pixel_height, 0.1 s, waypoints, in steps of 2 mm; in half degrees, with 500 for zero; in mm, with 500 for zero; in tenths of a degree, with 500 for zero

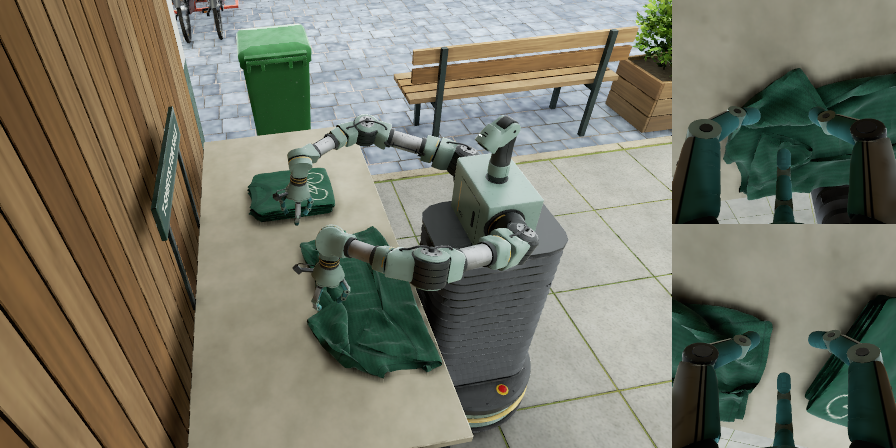R -191 1178 1420, -14 99 -3, -11 1 99, 62, tips 0 -39 146, 34 20 146, -34 19 147. L -73 1157 998, -11 99 0, -46 -5 89, 62, tips 0 40 146, 34 -19 146, -33 -19 146. Base. Camera 2117, -2 65 76, 100 4 0

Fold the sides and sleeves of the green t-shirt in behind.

R296217465504470499492t500503500i497498500m502498500 L328294476497520497501t500499500i501499500m498499500 B501500500
